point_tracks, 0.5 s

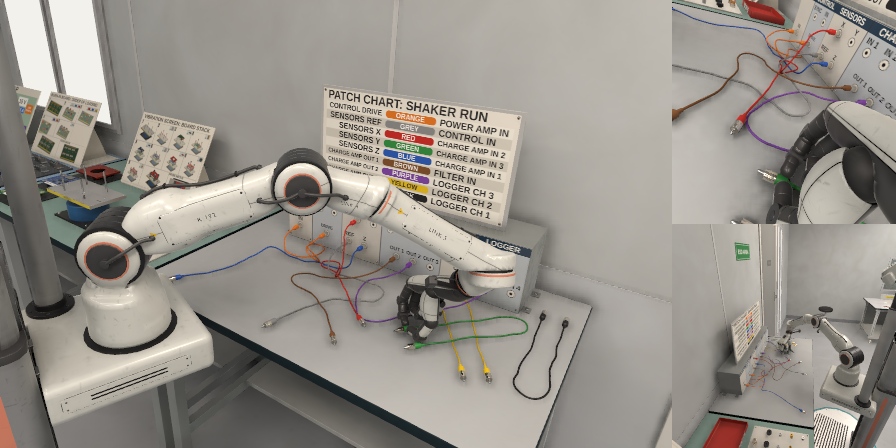R 168 253 1164, -31 89 35, -30 -44 85, 0, tips 25 53 153, 26 81 155, 9 62 96, -14 58 86, -30 57 78. Base. Camera 705, 3 -91 -41
0: (425.2, 287.8, 1.122)
1: (408.2, 333.3, 1.155)
2: (404.6, 328.0, 1.172)
3: (0.025, 0.053, 0.153)
4: (0.026, 0.081, 0.155)
5: (0.009, 0.062, 0.096)
6: (-0.014, 0.058, 0.086)
7: (-0.030, 0.057, 0.078)
base: (0.000, 0.000, 0.000)

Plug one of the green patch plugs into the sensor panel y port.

0: (426.4, 271.0, 1.113)
1: (404.6, 312.4, 1.161)
2: (403.0, 306.7, 1.178)
3: (0.026, 0.059, 0.151)
4: (0.027, 0.075, 0.153)
5: (0.009, 0.063, 0.089)
6: (-0.014, 0.059, 0.081)
7: (-0.030, 0.059, 0.073)
